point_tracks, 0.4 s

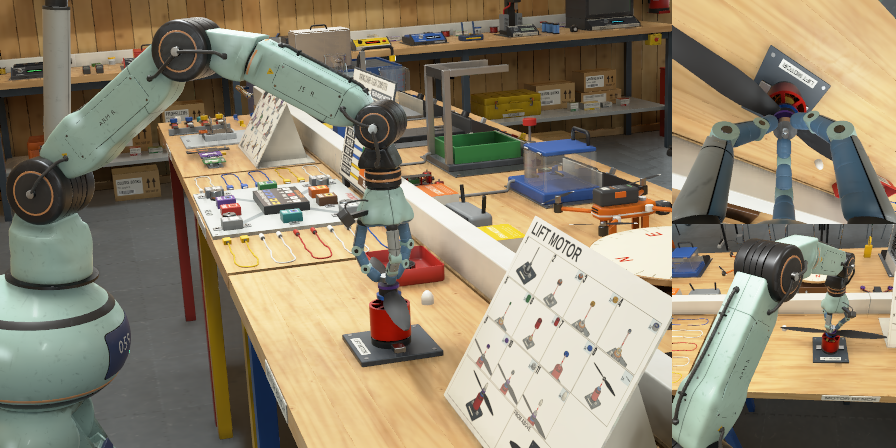R 86 83 1797, 6 97 25, -24 -23 94, 21, tips 0 -17 146, 17 7 146, -17 10 146. Base. Camera 662, -6 -97 -25
0: (383.3, 202.5, 1.767)
1: (390.1, 276.0, 1.777)
2: (383.1, 269.3, 1.816)
3: (0.000, -0.017, 0.146)
4: (0.017, 0.007, 0.146)
5: (-0.017, 0.010, 0.146)
base: (0.000, 0.000, 0.000)

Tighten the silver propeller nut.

0: (382.9, 202.5, 1.768)
1: (382.1, 274.6, 1.788)
2: (390.8, 270.5, 1.808)
3: (0.000, -0.006, 0.140)
4: (0.000, 0.002, 0.138)
5: (-0.002, 0.001, 0.138)
